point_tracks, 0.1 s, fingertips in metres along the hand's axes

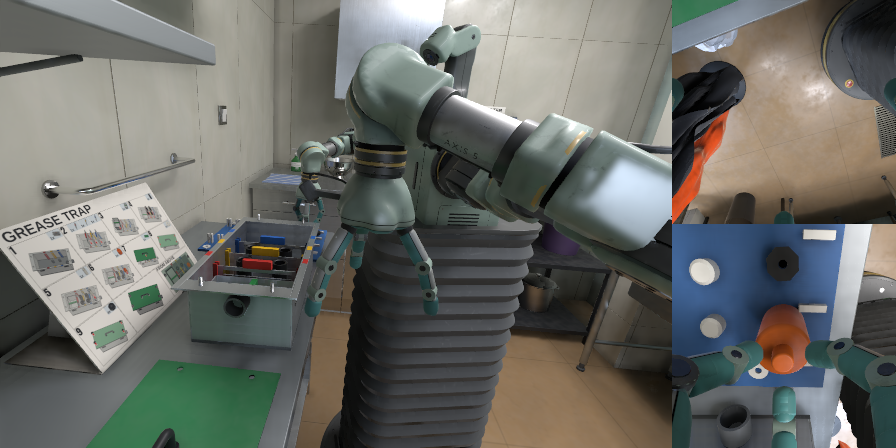R -101 -4 1201, -7 94 32, 83 23 -50, 35, tips 0 -26 147, 22 13 147, -22 13 147. L 40 82 439, -6 95 32, -11 -33 94, 142, tips 0 82 147, 71 -41 147, -71 -41 147. Base. Camera 492, 7 -95 -32
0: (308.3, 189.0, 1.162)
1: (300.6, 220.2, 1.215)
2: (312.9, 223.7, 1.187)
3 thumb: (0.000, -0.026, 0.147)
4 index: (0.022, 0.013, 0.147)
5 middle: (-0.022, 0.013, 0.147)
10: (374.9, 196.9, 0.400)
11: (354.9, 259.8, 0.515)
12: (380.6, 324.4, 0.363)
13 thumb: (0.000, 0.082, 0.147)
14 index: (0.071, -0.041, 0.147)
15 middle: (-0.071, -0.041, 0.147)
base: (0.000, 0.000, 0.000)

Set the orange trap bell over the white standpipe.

0: (307.9, 193.4, 1.166)
1: (301.3, 224.6, 1.216)
2: (311.4, 227.7, 1.193)
3 thumb: (0.000, -0.020, 0.147)
4 index: (0.017, 0.010, 0.147)
5 middle: (-0.016, 0.010, 0.147)
10: (374.9, 196.8, 0.400)
11: (354.8, 259.7, 0.515)
12: (380.5, 324.3, 0.363)
